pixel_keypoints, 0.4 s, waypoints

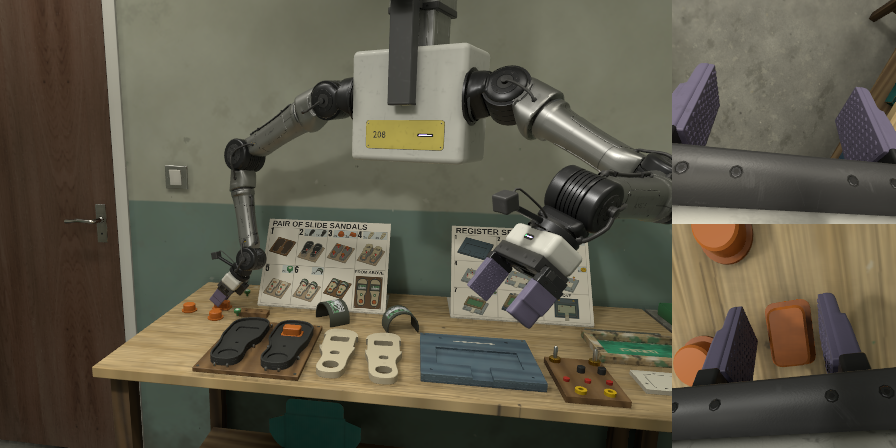R -374 237 1616, -63 73 26, 19 -18 97, 50. L 221 100 670, -63 78 1, -21 -18 96, 94. Base. Camera 576, 1 -98 -19

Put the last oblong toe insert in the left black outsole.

R405568501382611510386606492 L719507500
